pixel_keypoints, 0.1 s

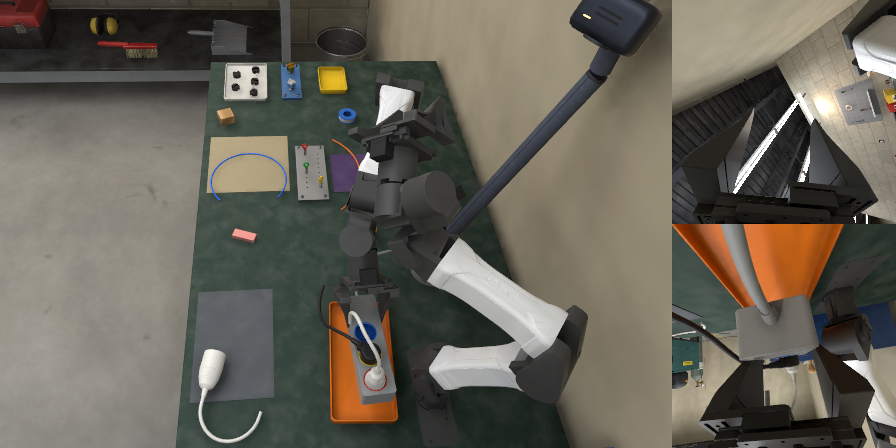R 55 189 1038, 9 99 6, 99 -9 13, 62. L 132 -178 828, 11 -96 26, -72 11 68, 75. Camera 1037, 6 -62 -79

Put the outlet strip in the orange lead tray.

R522552502508645502544638501 L577437500558341500608319500
